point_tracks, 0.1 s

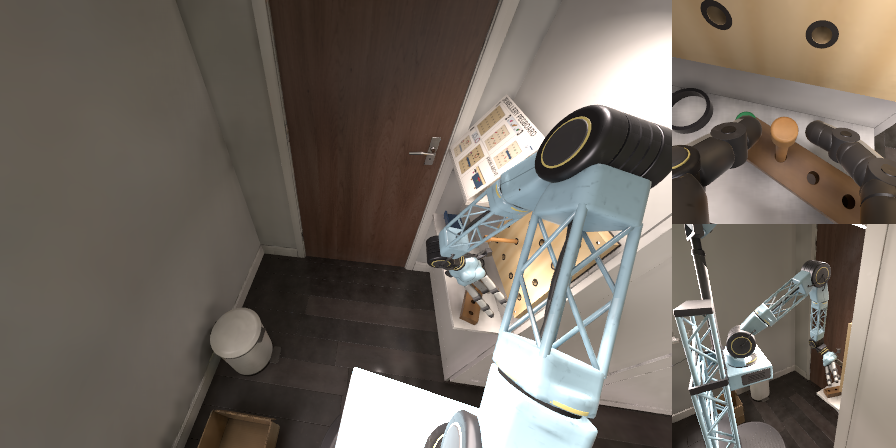R 544 201 925, 78 41 47, 4 72 -69, 38, tips 0 -32 176, 30 125 157, 0 30 178, -30 125 157. Base. Camera 938, 0 -69 -73
0: (465.5, 267.0, 0.869)
1: (479.6, 270.8, 0.945)
2: (486.7, 284.6, 0.905)
3: (0.000, -0.032, 0.176)
4: (0.030, 0.125, 0.157)
5: (0.000, 0.030, 0.178)
6: (-0.030, 0.125, 0.157)
base: (0.000, 0.000, 0.000)

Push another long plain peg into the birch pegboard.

0: (465.6, 267.2, 0.869)
1: (479.6, 271.0, 0.946)
2: (486.6, 284.7, 0.906)
3: (0.000, -0.031, 0.176)
4: (0.030, 0.124, 0.158)
5: (0.000, 0.029, 0.178)
